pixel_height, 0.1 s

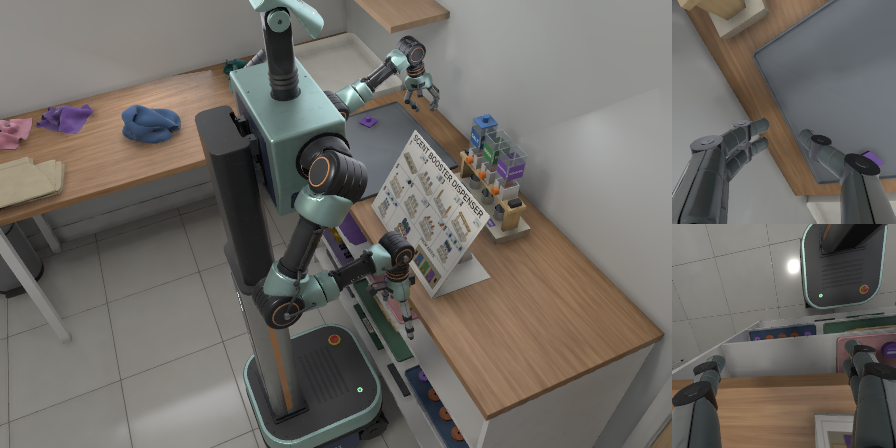R 100 1275 923, 5 99 -10, -31 11 94, 126, tips 0 -75 146, 12 74 147, -12 74 147. L 239 1117 1668, 24 97 11, -97 23 9, 32, tips 0 25 146, 12 -24 147, -12 -25 147. Base. Camera 1315, -4 71 71, 100 6 0

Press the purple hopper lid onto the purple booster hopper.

R398313040i500500500m500500500 L409108164502517505501t500500500i500500500m500500500 B500500500
